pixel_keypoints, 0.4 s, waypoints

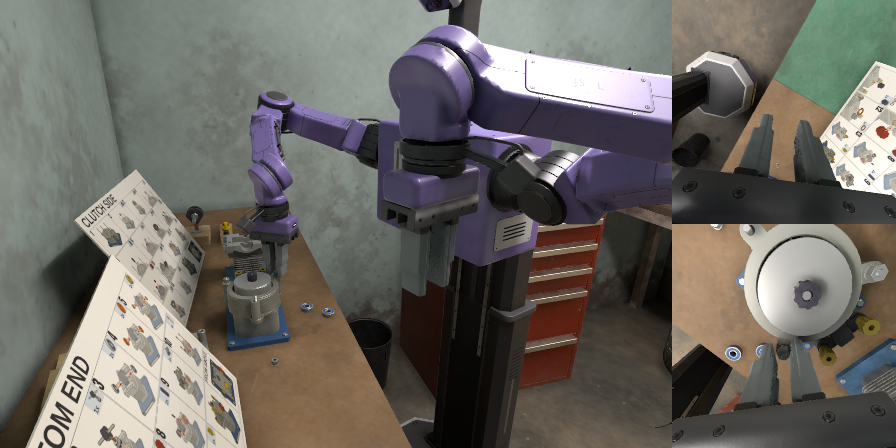R -132 99 926, 1 94 35, -95 -10 30, 17. L 100 59 466, 1 94 34, -82 21 -54, 26. Base. Camera 534, -1 -94 -34

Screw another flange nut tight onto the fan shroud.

R437489500448565502432564498 L595420499 B500500500
